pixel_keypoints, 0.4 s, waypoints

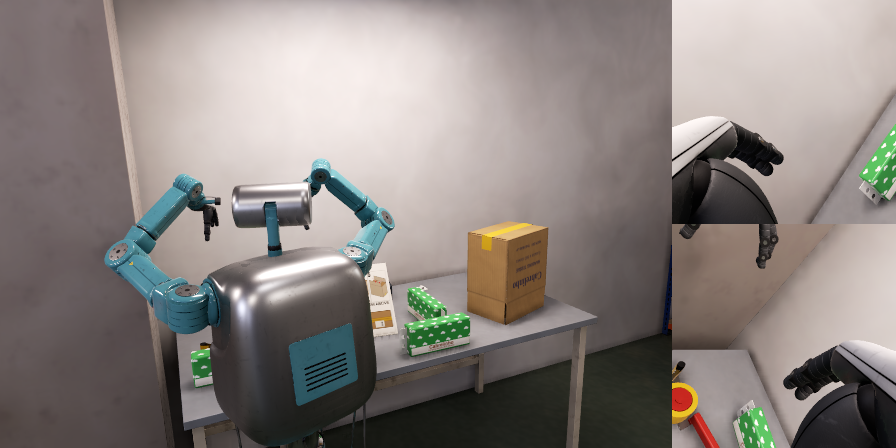R -149 -1 1597, -2 97 25, -82 -16 55, 96, tips 15 -11 123, 21 105 124, 4 106 125. L -430 22 1560, 5 91 41, 2 41 -91, 96, tips 15 12 123, 21 -106 124, 4 -106 125. Base. Camera 1607, -5 -98 -21

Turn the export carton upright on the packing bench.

R457448500469502502446494498t500500500i500500500m500500500 L369459500371519500379498500t501501500i500500501m500500500 B492474500
